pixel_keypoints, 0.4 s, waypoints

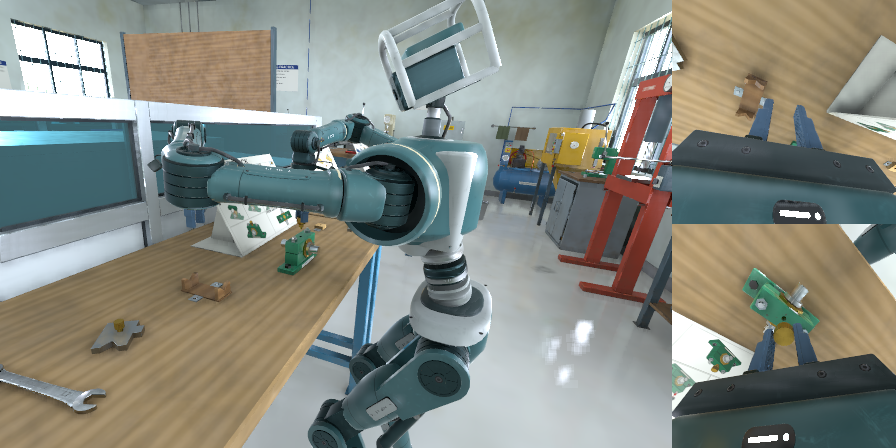R -99 -22 918, -7 95 30, 50 30 -81, 27. L -352 -9 798, -6 95 29, 16 -28 95, 30. Base. Camera 412, 6 -95 -31

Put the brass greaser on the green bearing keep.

R467429502464489491466492514 L356422500
